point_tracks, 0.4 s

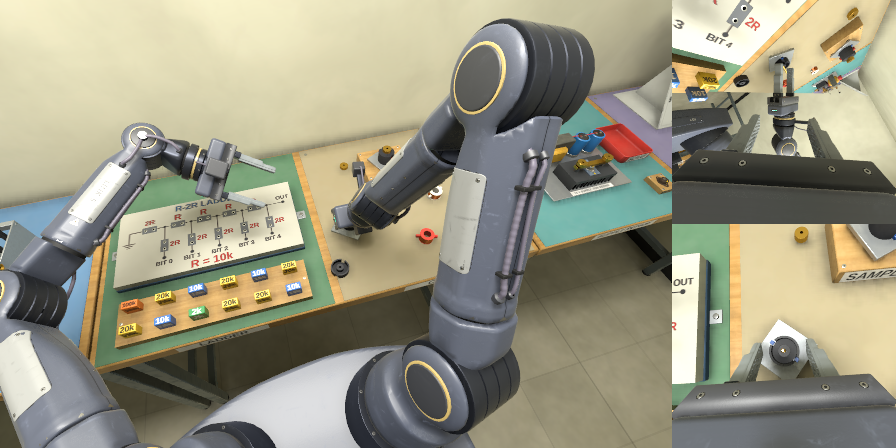R 36 -15 806, -15 8 98, 96 -22 17, 58. L -147 -77 679, 90 28 34, 28 -96 5, 64. Camera 692, 0 -57 -82
0: (361.0, 211.0, 0.688)
1: (334.1, 220.3, 0.799)
2: (364.7, 213.4, 0.812)
10: (202.8, 165.5, 0.638)
11: (269.1, 166.1, 0.681)
12: (257.3, 204.8, 0.676)

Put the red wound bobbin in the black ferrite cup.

0: (370.0, 197.0, 0.647)
1: (339.8, 209.9, 0.757)
2: (371.4, 201.4, 0.772)
10: (202.7, 165.5, 0.637)
11: (269.0, 166.1, 0.680)
12: (257.2, 204.9, 0.676)
